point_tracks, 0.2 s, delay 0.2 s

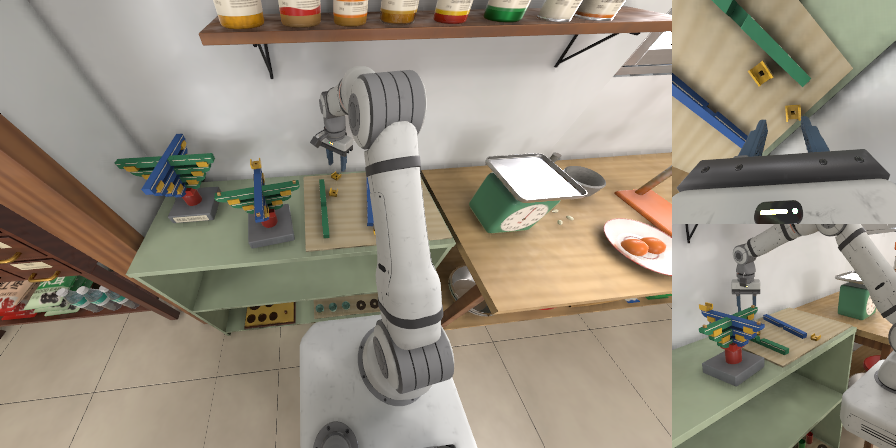R 4 -222 834, 5 56 83, -79 -48 37, 48. Base. Camera 610, 0 -62 -78
0: (334.3, 134.8, 0.734)
1: (343.4, 166.9, 0.821)
2: (328.9, 159.9, 0.846)
base: (0.000, 0.000, 0.000)

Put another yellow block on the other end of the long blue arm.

0: (333.9, 140.1, 0.775)
1: (342.6, 170.1, 0.861)
2: (328.9, 163.3, 0.887)
